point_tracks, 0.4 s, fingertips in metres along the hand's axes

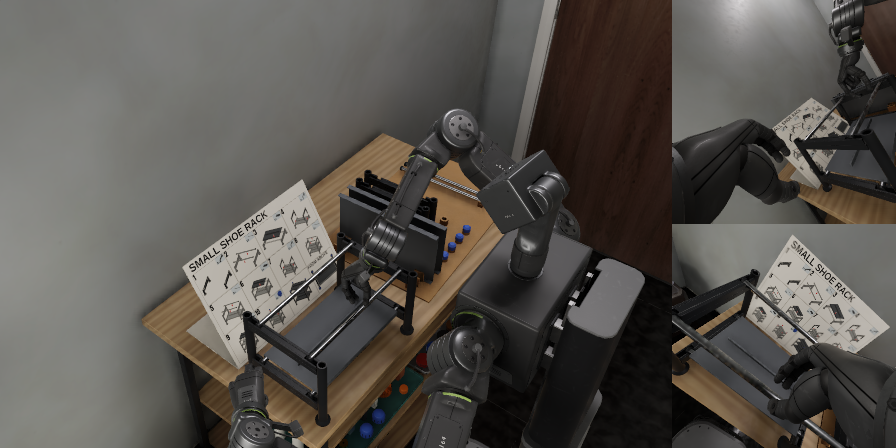R 53 170 1559, 17 86 48, -75 -21 63, 19, tips 13 23 104, 20 54 106, 5 56 105, -8 34 56, -18 33 50. L -146 320 1342, 4 26 97, 24 93 -26, 31, tips 9 -18 104, 17 -61 105, 3 -62 105, -8 -34 56, -17 -33 50. Base. Camera 1407, 0 -74 -67
0: (350.0, 254.0, 1.501)
1: (365.2, 301.0, 1.547)
2: (351.9, 296.2, 1.571)
3 thumb: (0.013, 0.023, 0.104)
4 index: (0.020, 0.054, 0.106)
5 middle: (0.005, 0.056, 0.105)
6 ring: (-0.008, 0.034, 0.056)
7 little: (-0.018, 0.033, 0.050)
10: (249.6, 386.1, 1.226)
11: (262.5, 400.9, 1.336)
12: (256.9, 374.9, 1.349)
13 thumb: (0.009, -0.018, 0.104)
14 index: (0.017, -0.061, 0.105)
15 middle: (0.003, -0.062, 0.105)
16 ring: (-0.008, -0.034, 0.056)
17 little: (-0.017, -0.033, 0.050)
base: (0.000, 0.000, 0.000)

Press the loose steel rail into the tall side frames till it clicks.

0: (357.6, 252.9, 1.515)
1: (368.3, 296.4, 1.574)
2: (359.9, 292.9, 1.589)
3 thumb: (0.013, 0.031, 0.105)
4 index: (0.020, 0.045, 0.106)
5 middle: (0.005, 0.048, 0.105)
10: (249.4, 386.1, 1.227)
11: (262.3, 401.0, 1.336)
12: (256.7, 374.9, 1.349)
13 thumb: (0.009, -0.017, 0.104)
14 index: (0.018, -0.062, 0.105)
15 middle: (0.004, -0.062, 0.105)
16 ring: (-0.009, -0.034, 0.055)
